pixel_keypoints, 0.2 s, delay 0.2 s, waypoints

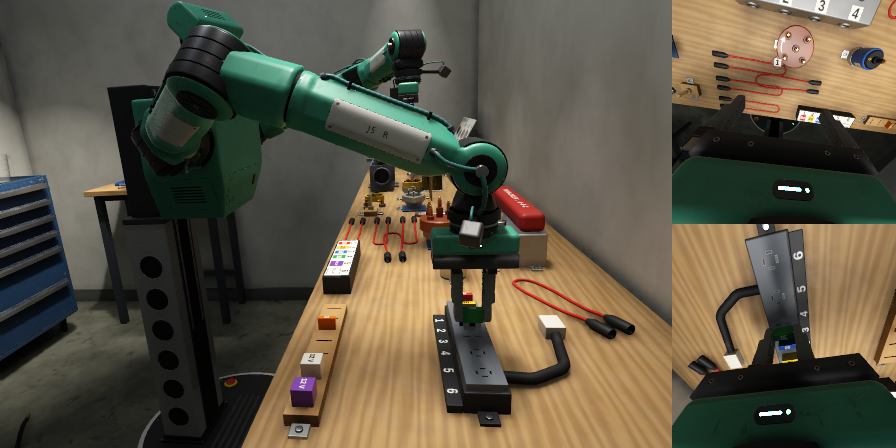R 195 125 635, 7 96 26, -99 3 15, 28. L 187 -232 1132, 7 96 26, -15 27 -95, 110. Base. Camera 377, -7 -96 -26

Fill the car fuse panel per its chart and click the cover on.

R635518506641638507627638500 L571290500572366500572360500 B500500500
